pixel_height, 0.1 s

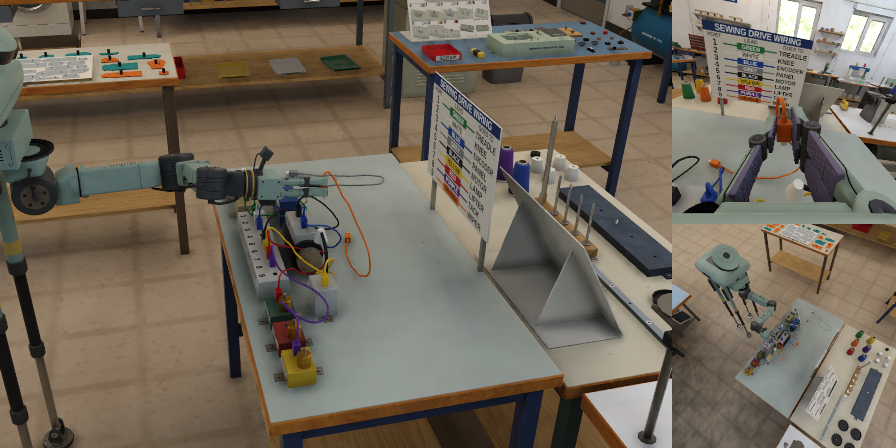R -32 793 1612, 96 13 25, 27 -16 -95, 18. Base. Camera 1060, 1 49 87, 100 -1 0

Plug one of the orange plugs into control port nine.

R300199238505500502491 B500500500
